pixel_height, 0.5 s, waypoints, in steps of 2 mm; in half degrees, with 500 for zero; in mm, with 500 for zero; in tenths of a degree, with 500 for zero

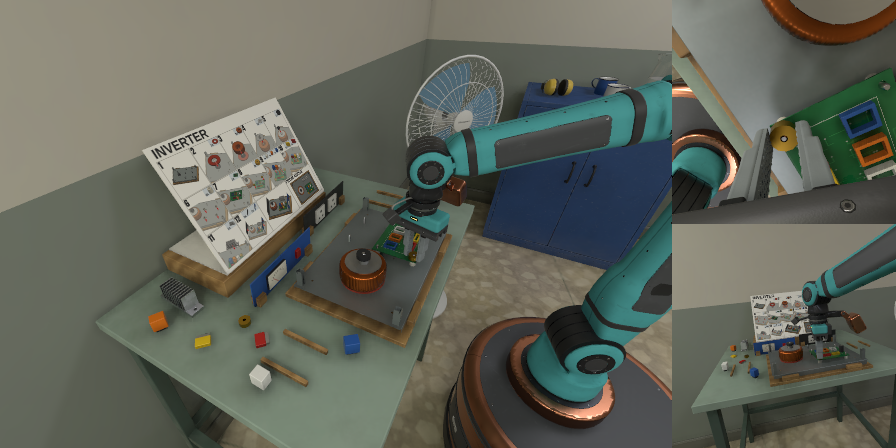R 174 498 585, 0 100 0, -73 0 69, 22. Base. Camera 1385, -1 58 82, 100 1 0

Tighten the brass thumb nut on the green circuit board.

R413251444500501500515 B500501500
